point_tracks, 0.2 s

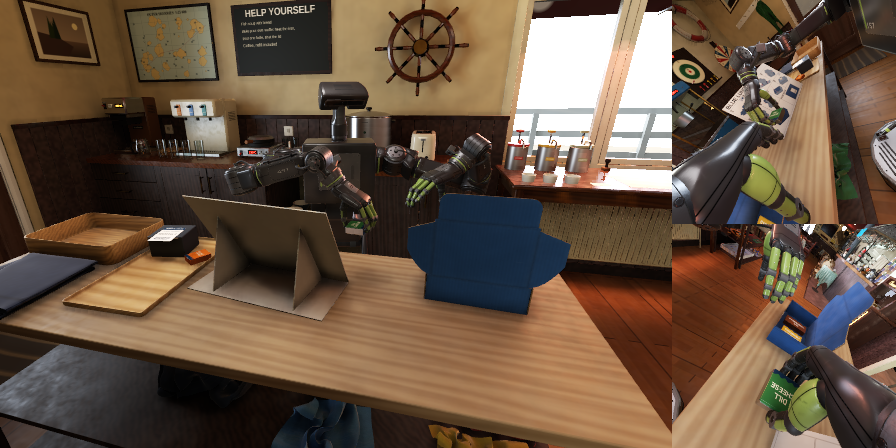R 64 2 1009, 4 90 43, 95 10 -30, 52, tips 15 12 125, 21 78 125, 4 78 125, -12 78 121, -28 90 109. L 280 -61 1065, -19 93 31, 95 10 28, 96, tips 15 12 123, 21 -106 124, 4 -107 125, -13 -107 121, -28 -104 102. Base. Camera 518, -1 -93 -36
0: (356.2, 185.2, 0.957)
1: (345.2, 222.6, 1.020)
2: (368.7, 225.1, 0.998)
3: (0.015, 0.012, 0.125)
4: (0.021, 0.078, 0.125)
5: (0.004, 0.078, 0.125)
6: (-0.012, 0.078, 0.121)
7: (-0.028, 0.090, 0.109)
10: (435.8, 165.2, 1.028)
11: (441.3, 205.4, 1.081)
12: (408.4, 201.1, 1.049)
13: (0.015, 0.012, 0.123)
14: (0.021, -0.106, 0.124)
15: (0.004, -0.107, 0.125)
16: (-0.013, -0.107, 0.121)
17: (-0.028, -0.104, 0.102)
base: (0.000, 0.000, 0.000)

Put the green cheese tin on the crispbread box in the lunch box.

0: (356.2, 185.1, 0.957)
1: (347.5, 222.8, 1.018)
2: (366.3, 224.8, 1.001)
3: (0.015, 0.024, 0.123)
4: (0.020, 0.073, 0.125)
5: (0.004, 0.074, 0.125)
6: (-0.012, 0.077, 0.121)
13: (0.015, 0.013, 0.123)
base: (0.015, 0.056, 0.000)
